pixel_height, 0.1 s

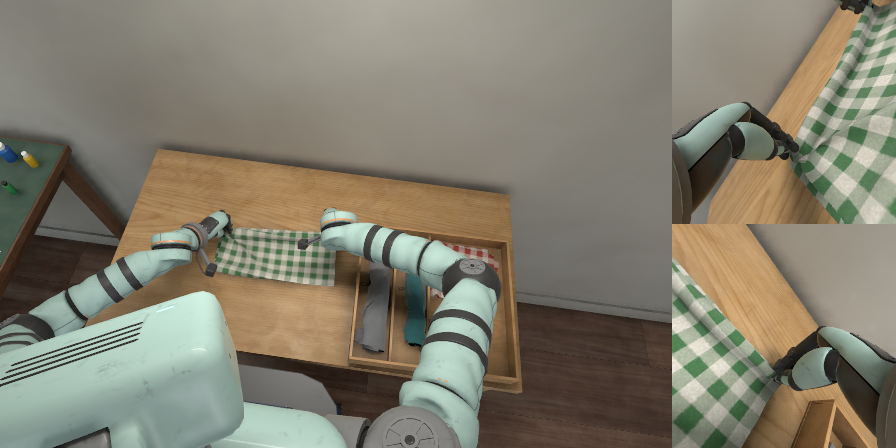R 19 957 479, 0 100 -7, -4 7 100, 0, tips 9 40 103, 18 38 104, 2 43 108. L -235 955 482, 8 97 24, -46 25 -85, 0, tips 10 -47 102, 18 -40 105, 1 -43 106. Base. Camera 985, 3 88 47, 100 -3 0

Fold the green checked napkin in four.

R330233026500500500500t503493501i500510502m501505499 L226230029501499501500t503513502i500493500m503496499 B500500500
